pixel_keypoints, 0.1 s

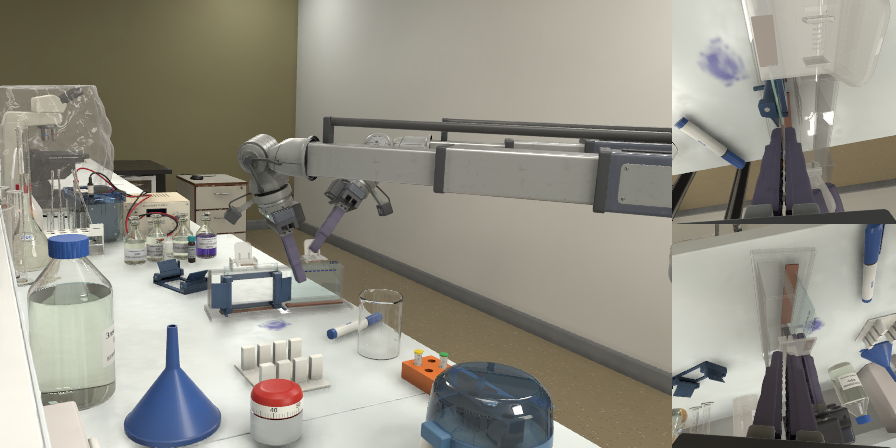R -41 42 1248, -54 80 -28, 33 -10 -94, 3. L -69 95 1211, 28 91 29, -34 -19 92, 2. Camera 395, 4 -98 -19

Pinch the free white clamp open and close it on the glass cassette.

R511458500474532509482530490 L444487501461574498463576503
